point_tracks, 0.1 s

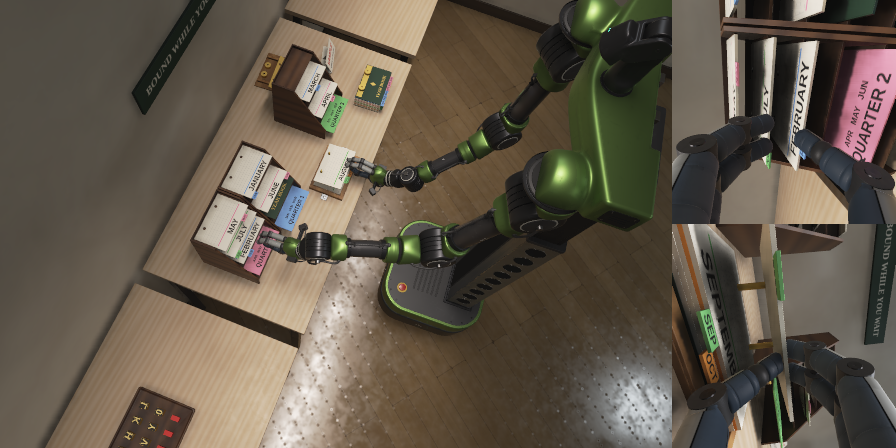R 50 -219 1854, -93 -37 -2, 15 -31 -94, 0, tips 0 -7 144, 12 7 146, -12 7 146. L -223 55 1584, -87 -18 45, 33 46 82, 18, tips 0 18 145, 12 -17 147, -12 -17 147. Base. Camera 1723, 7 -35 -94
0: (379.0, 175.5, 1.856)
1: (348.2, 164.6, 1.863)
2: (349.2, 162.3, 1.844)
3: (0.000, -0.007, 0.144)
4: (0.012, 0.007, 0.146)
5: (-0.012, 0.007, 0.146)
10: (296.1, 248.5, 1.530)
11: (266.7, 243.2, 1.600)
12: (261.4, 238.0, 1.569)
13: (0.000, 0.018, 0.145)
14: (0.012, -0.017, 0.147)
15: (-0.012, -0.017, 0.147)
base: (0.000, 0.000, 0.000)

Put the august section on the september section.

0: (379.0, 175.6, 1.857)
1: (348.3, 164.7, 1.864)
2: (349.2, 162.4, 1.845)
3: (0.000, 0.011, 0.135)
4: (0.012, -0.010, 0.138)
5: (-0.012, -0.012, 0.137)
10: (296.2, 248.5, 1.530)
11: (266.8, 243.3, 1.600)
12: (261.4, 238.0, 1.568)
13: (0.000, 0.018, 0.146)
14: (0.012, -0.018, 0.147)
